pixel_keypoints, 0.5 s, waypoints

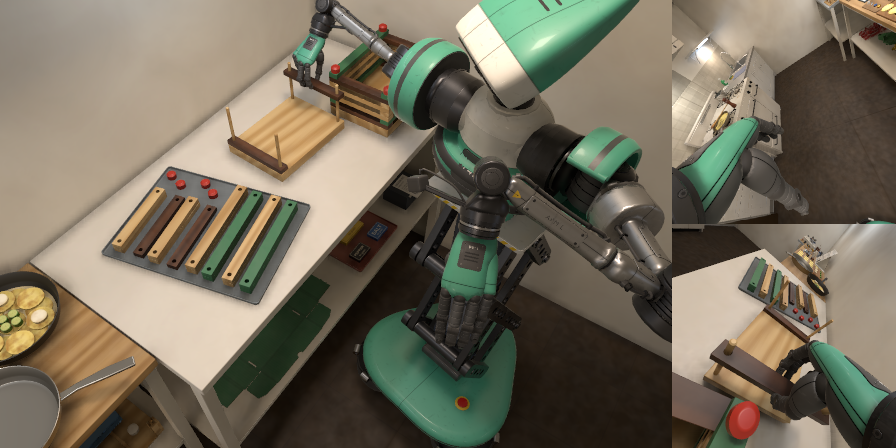R -72 -440 1782, 2 64 77, -63 61 -49, 26, tips 15 25 125, 24 66 126, 6 66 125, -10 43 57, -19 36 58. L 182 129 914, 4 64 77, 31 -74 60, 96, tips 15 12 123, 21 -106 124, 4 -106 125, -13 -107 122, -28 -104 102. Base. Camera 1244, -3 -63 -77

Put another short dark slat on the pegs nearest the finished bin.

R476271537481314533474321538t501509498i499495499m500496499r500500500l501501500 L623553500 B500500500
